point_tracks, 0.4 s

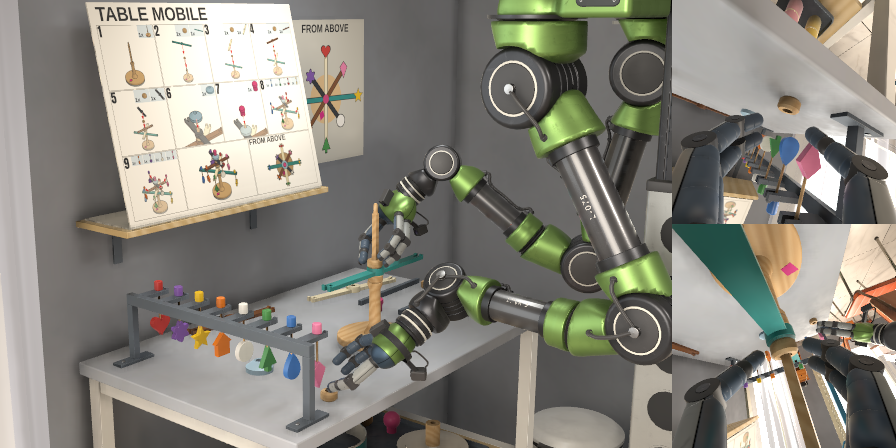R 75 64 1814, -41 82 -40, 65 -5 -76, 43, tips 0 -30 146, 12 28 146, -12 34 147. L 7 254 1567, -73 50 46, -25 43 -87, 46, tips 0 32 146, 12 -31 146, -12 -31 147. Base. Camera 1405, 0 -98 -22
0: (397.2, 206.1, 1.862)
1: (362.7, 256.0, 1.838)
2: (384.6, 255.3, 1.790)
3: (0.000, -0.030, 0.146)
4: (0.012, 0.028, 0.146)
5: (-0.012, 0.034, 0.147)
10: (393.4, 341.8, 1.512)
11: (334.4, 384.5, 1.538)
12: (343.9, 362.2, 1.596)
13: (0.000, 0.032, 0.146)
14: (0.012, -0.031, 0.146)
15: (-0.012, -0.031, 0.147)
base: (0.000, 0.000, 0.000)

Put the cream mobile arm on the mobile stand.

0: (397.8, 203.3, 1.862)
1: (363.3, 253.1, 1.838)
2: (385.1, 252.4, 1.790)
4: (0.012, 0.029, 0.146)
5: (-0.012, 0.030, 0.147)
10: (393.3, 341.8, 1.512)
11: (334.4, 384.5, 1.538)
12: (343.9, 362.2, 1.596)
13: (0.000, 0.033, 0.146)
14: (0.012, -0.030, 0.146)
15: (-0.012, -0.031, 0.146)
